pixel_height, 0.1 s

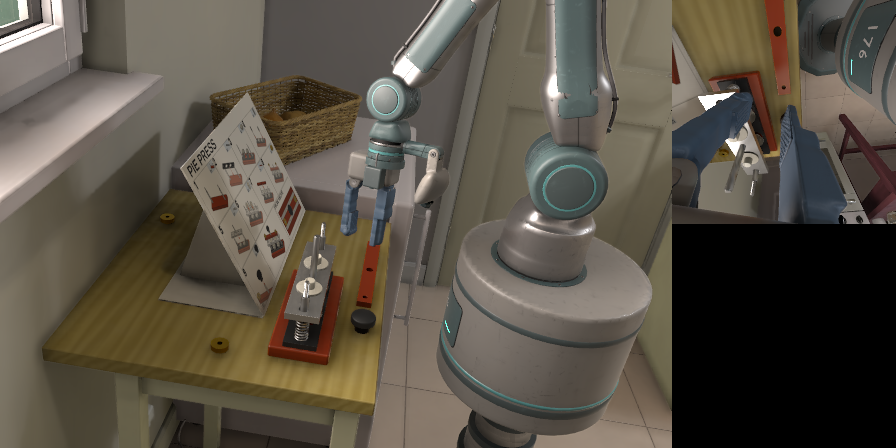R 133 575 1030, -2 98 -19, 86 -8 -50, 40. Base. Camera 710, 5 47 88, 99 -11 0

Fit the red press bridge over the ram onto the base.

R378240102511474496500 B500500500
